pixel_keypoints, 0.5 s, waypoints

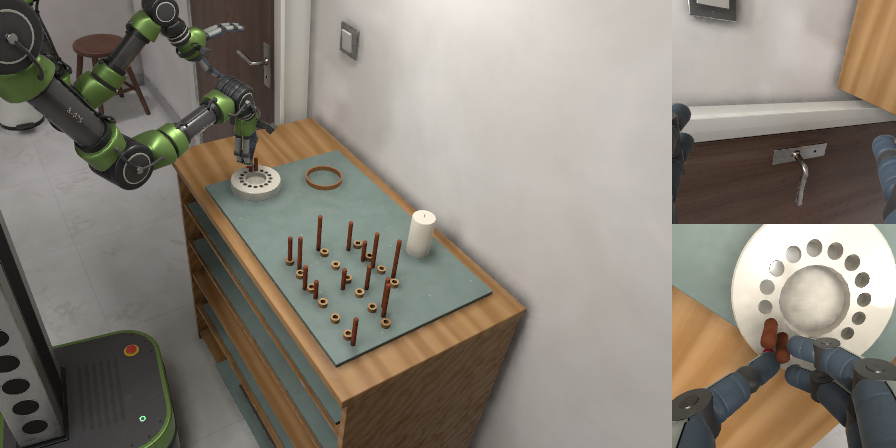R -244 -181 1603, -7 79 61, -28 57 -77, 4, tips 0 -12 145, 12 11 147, -12 7 146. L -298 -479 1614, 74 0 67, -37 84 40, 126, tips 0 75 145, 12 -74 147, -12 -74 147. Base. Camera 1825, 6 -77 -63

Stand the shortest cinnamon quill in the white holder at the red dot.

R411347502414399504409407500t500496500i500504500m500504500 L355230500
